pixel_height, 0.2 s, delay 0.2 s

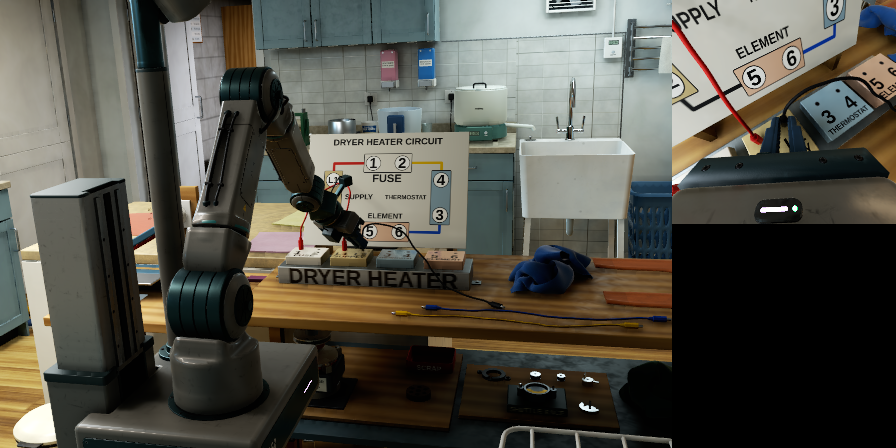R 34 466 1632, 51 69 52, 72 -1 -69, 11. Base. Camera 556, -1 25 97, 100 5 0

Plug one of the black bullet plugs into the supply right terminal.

R359247076499500501489 B500500500
